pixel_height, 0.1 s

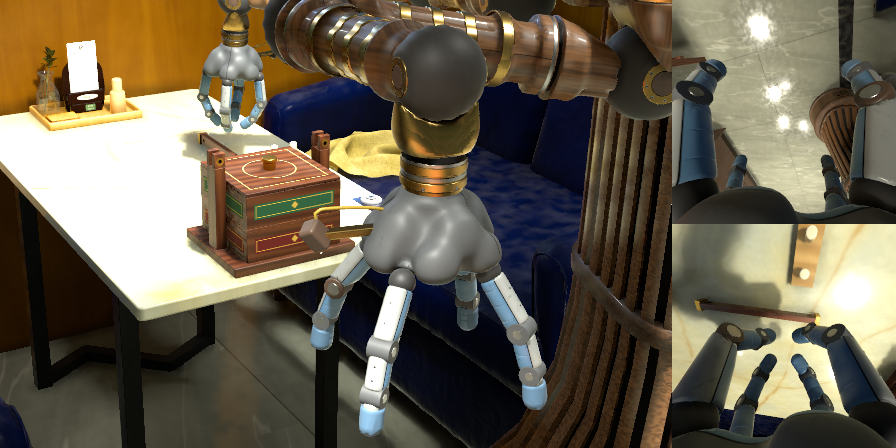R -221 776 2408, -6 100 7, -14 7 -99, 40, tips 0 -30 179, 30 0 179, 0 30 179, -30 0 179. L 93 536 928, 0 100 0, -88 1 47, 195, tips 0 110 179, 110 0 179, 0 -110 179, -110 0 179. Base. Camera 895, 1 39 92, 100 -2 0

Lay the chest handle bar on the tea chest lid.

R226132072503508501501i500500500m500500500r500500500 L423361359
